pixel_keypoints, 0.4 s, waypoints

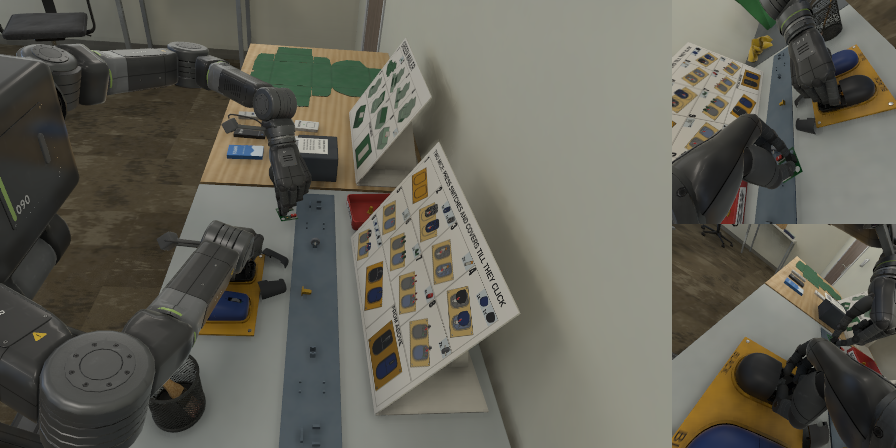R -209 89 908, -13 67 73, 4 -73 68, 5, tips 17 32 106, 18 62 108, 7 43 71, -10 41 61, -22 39 55. L -117 -36 974, -8 75 65, -39 -63 67, 2, tips 15 -35 124, 16 -57 125, 7 -45 63, -11 -43 56, -22 -42 51. Base. Camera 1493, 7 -76 -65

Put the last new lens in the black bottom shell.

R395494485396563484400545489t500500500i500500500m499500504r500499505l501500504 L447406500445471498448478502t501491497i501509497m500500500r500500500l500500500 B500500500
